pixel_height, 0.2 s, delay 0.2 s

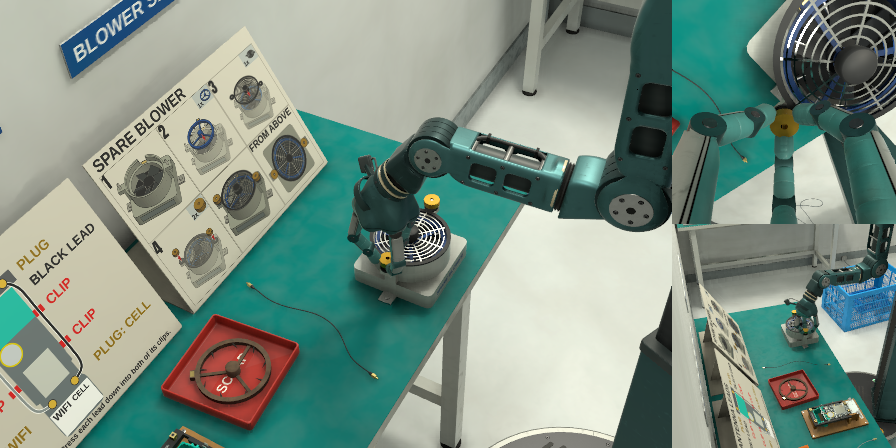R 13 983 914, -1 100 0, 98 1 -22, 20, tips 0 -17 152, 15 9 152, -17 10 152. Camera 1076, -5 70 71, 100 7 0

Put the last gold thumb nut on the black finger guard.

R386257092500500499505t500497500i502501500m498501500
